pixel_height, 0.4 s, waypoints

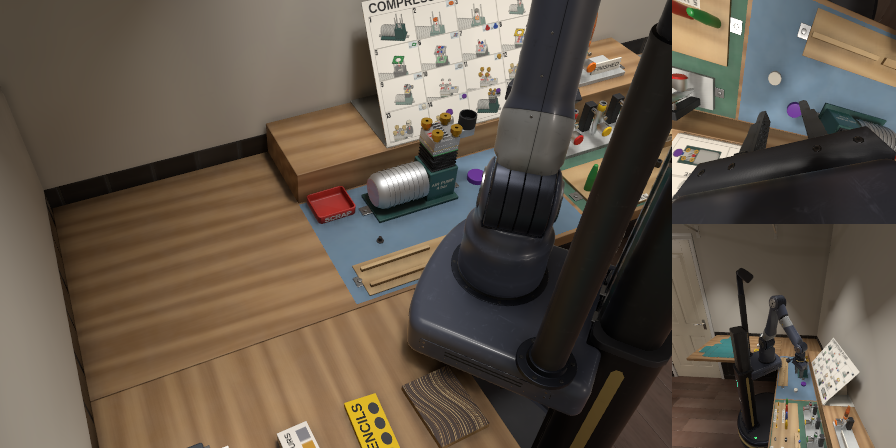R 380 819 1081, -1 100 0, -54 0 -84, 45. Base. Camera 964, 0 71 71, 100 -1 0

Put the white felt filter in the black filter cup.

R524170051500508499500 B500500500
